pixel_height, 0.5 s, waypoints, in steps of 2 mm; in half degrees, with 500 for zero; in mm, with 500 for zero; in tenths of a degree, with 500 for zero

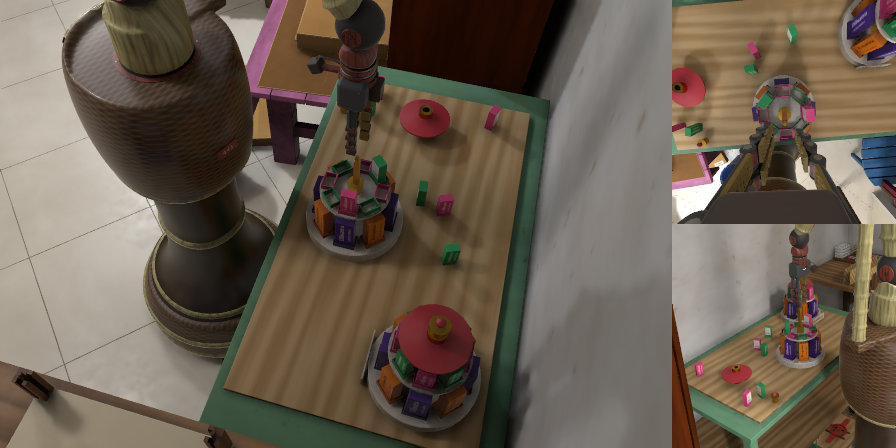R 40 923 804, 0 100 -1, -32 -1 -95, 34. Base. Camera 1986, 0 84 54, 100 0 0

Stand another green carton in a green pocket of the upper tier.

R365099490501512500500 B500500500
